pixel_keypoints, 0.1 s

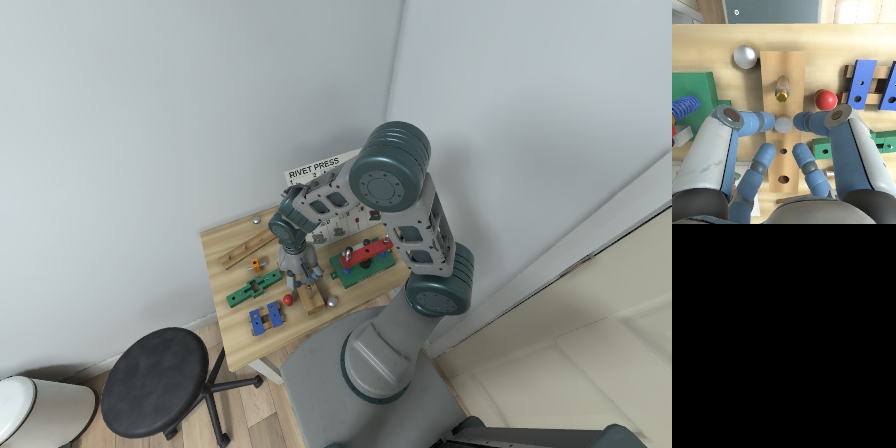R -103 153 772, 1 61 79, -95 -24 20, 37, tips 0 -28 158, 28 0 157, 0 28 158, -28 0 158. Base. Head -28 52. Camera 795, 0 -62 -79

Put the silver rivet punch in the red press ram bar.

R461545509473578509459572506t500501500i500500500m500500500r500500500 B500500500 E501500
